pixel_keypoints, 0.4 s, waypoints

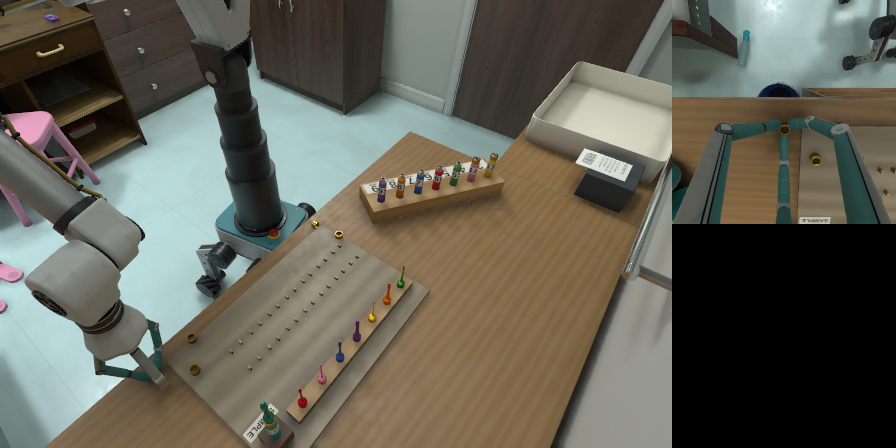R -327 269 722, 1 68 74, 93 -28 24, 13, tips 0 -11 198, 11 6 199, -13 7 199. Base. Camera 724, -1 -67 -74

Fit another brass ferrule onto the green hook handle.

R297652479317705484329699480t500512496i481492493m519490492 B500500500
